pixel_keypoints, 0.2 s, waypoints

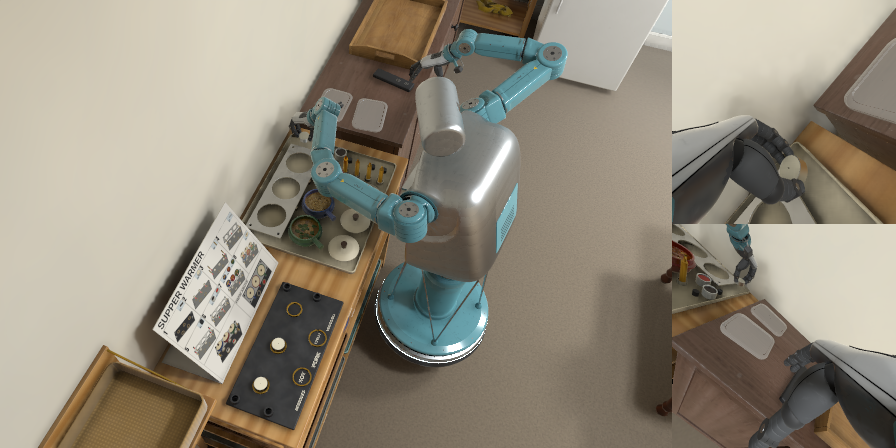R 336 -524 2073, -2 57 82, -94 -30 18, 96, tips 15 -12 123, 21 106 124, 4 106 125. L -119 -326 2056, -3 56 83, 87 43 -26, 32, tips 15 -20 125, 24 -68 125, 7 -67 126. Base. Camera 1579, 3 -56 -82

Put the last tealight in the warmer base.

R595248500604293500574281500t500500500i500500500 L464337475470375477461369476t501490498i500504499m499507498 B500500500
